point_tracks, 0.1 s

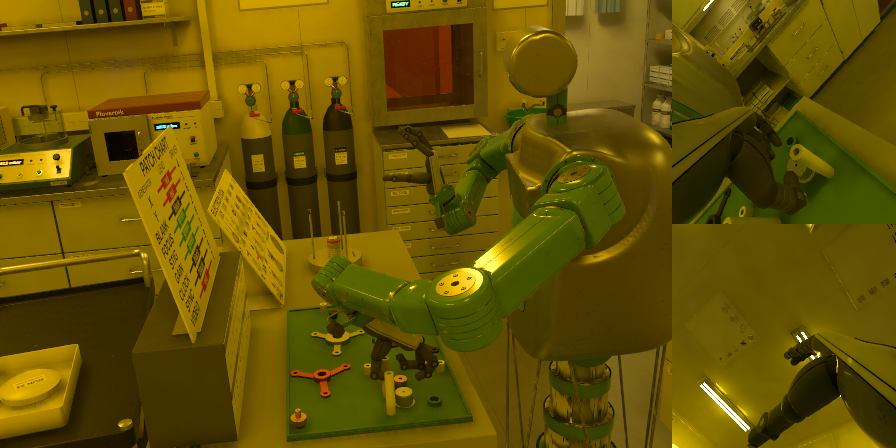R 140 -162 1594, -95 -31 0, 29 -90 -34, 96, tips 15 -12 123, 21 106 124, 4 106 125. L 120 281 1202, 8 95 31, -99 6 9, 26, tips 16 -19 106, 16 -75 107, 6 -44 74. Base. Camera 702, -8 -95 -31
0: (442.8, 169.7, 1.594)
1: (386.5, 176.8, 1.614)
2: (402.2, 130.9, 1.575)
3: (0.015, -0.012, 0.123)
4: (0.021, 0.106, 0.124)
5: (0.004, 0.106, 0.125)
10: (399.0, 320.0, 1.165)
11: (389.7, 381.6, 1.204)
12: (415.6, 380.6, 1.200)
13: (0.016, -0.019, 0.106)
14: (0.016, -0.075, 0.107)
15: (0.006, -0.044, 0.074)
base: (0.000, 0.000, 0.000)

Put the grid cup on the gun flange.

0: (442.8, 169.7, 1.594)
1: (386.6, 176.7, 1.613)
2: (402.2, 130.9, 1.575)
10: (399.5, 324.7, 1.167)
11: (389.9, 385.6, 1.207)
12: (415.8, 385.3, 1.202)
14: (0.016, -0.074, 0.107)
